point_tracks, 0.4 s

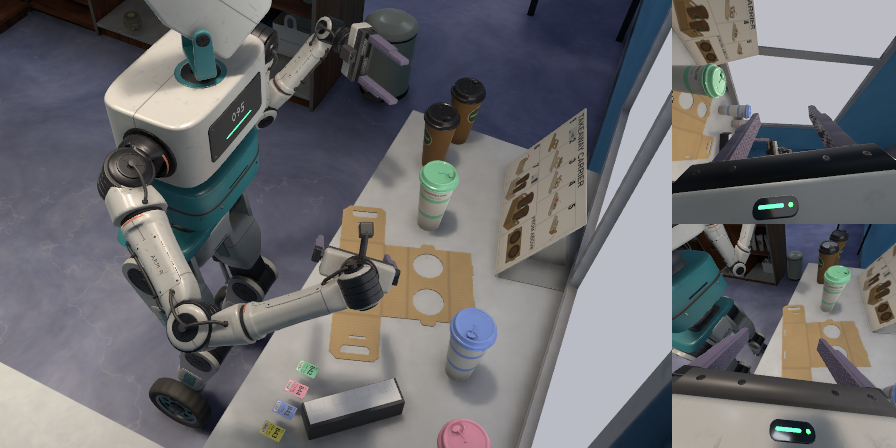R 34 55 1353, -3 -18 98, 96 28 8, 128. L 137 -328 1548, 58 60 -54, 20 -76 -62, 90. Base. Camera 1334, 5 -64 -77
0: (355.3, 265.4, 1.235)
1: (316.6, 240.2, 1.348)
2: (387.2, 261.0, 1.359)
10: (363.3, 55.2, 1.613)
11: (401.4, 57.9, 1.514)
12: (389.1, 100.6, 1.582)
base: (0.000, 0.000, 0.000)

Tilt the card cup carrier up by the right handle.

0: (357.9, 274.0, 1.243)
1: (318.2, 263.7, 1.361)
2: (389.5, 281.4, 1.364)
10: (363.9, 70.7, 1.608)
11: (407.9, 75.3, 1.522)
12: (377.8, 114.5, 1.548)
